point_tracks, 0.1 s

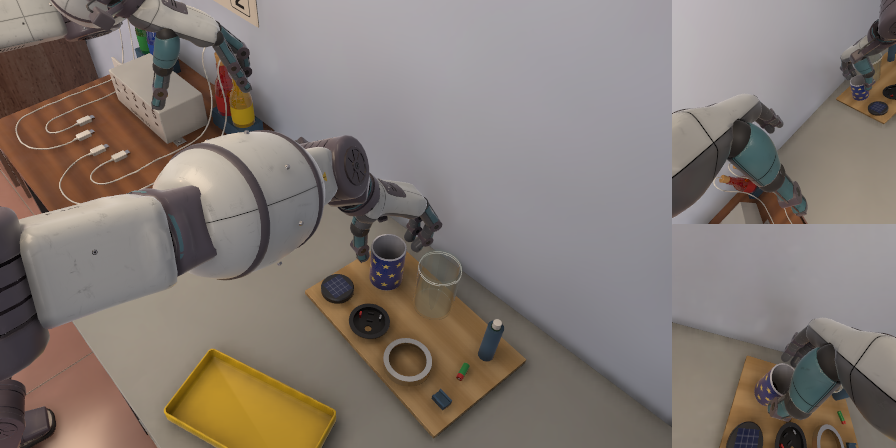R 87 33 936, -1 67 74, 92 -28 27, 70, tips 22 13 153, 30 103 155, 6 103 154. L -220 -220 929, 0 68 74, -92 29 -26, 119, tips 21 14 152, 30 -130 154, 6 -130 154. Camera 809, 0 -68 -74
0: (393.8, 191.3, 0.847)
1: (362.9, 251.2, 0.924)
2: (411.7, 235.4, 0.948)
3: (0.022, 0.013, 0.153)
4: (0.030, 0.103, 0.155)
5: (0.006, 0.103, 0.154)
10: (186.3, 20.3, 0.840)
11: (158.1, 99.0, 0.910)
12: (241.4, 79.7, 0.947)
13: (0.021, 0.014, 0.152)
14: (0.030, -0.130, 0.154)
15: (0.006, -0.130, 0.154)

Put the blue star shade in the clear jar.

0: (393.5, 191.5, 0.847)
1: (363.1, 251.2, 0.924)
2: (411.1, 235.7, 0.947)
3: (0.022, 0.015, 0.153)
4: (0.030, 0.101, 0.155)
5: (0.006, 0.102, 0.154)
10: (186.2, 20.3, 0.840)
11: (158.0, 99.0, 0.910)
12: (241.3, 79.7, 0.947)
